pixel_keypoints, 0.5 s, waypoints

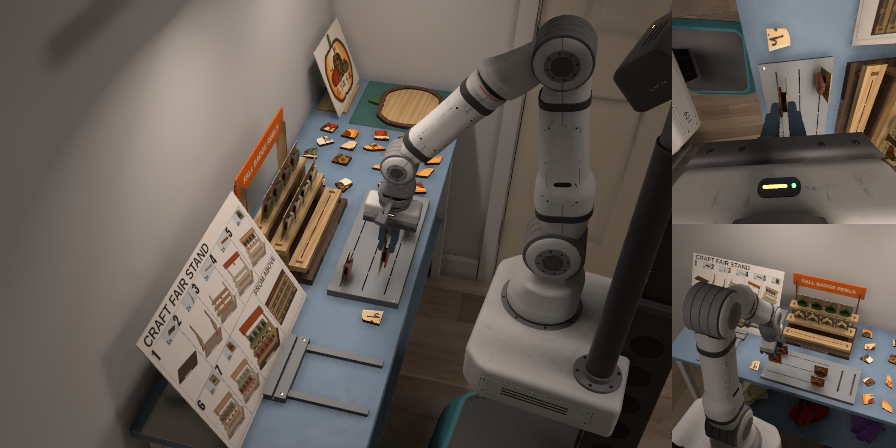R 108 44 1627, -7 73 68, -96 -24 16, 12. Camera 2010, -1 -76 -65

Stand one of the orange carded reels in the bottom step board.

R506424508506490508497488507
